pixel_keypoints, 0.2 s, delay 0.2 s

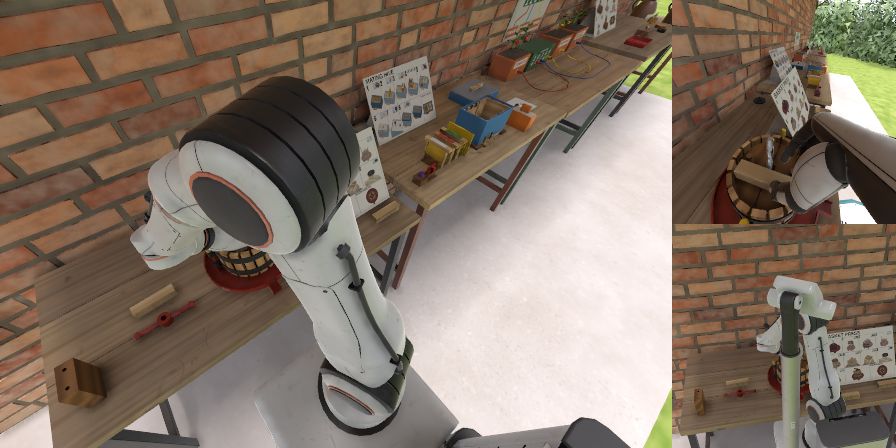R -291 20 804, -30 27 92, 79 -47 39, 19, tips 22 38 177, 22 95 179, 9 62 104, -14 57 94, -30 55 84. Base. Camera 862, 0 -63 -77

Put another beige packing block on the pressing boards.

R395490496392512499401504495t500500500i500499500m500500501r500500501l500500500 B500500500
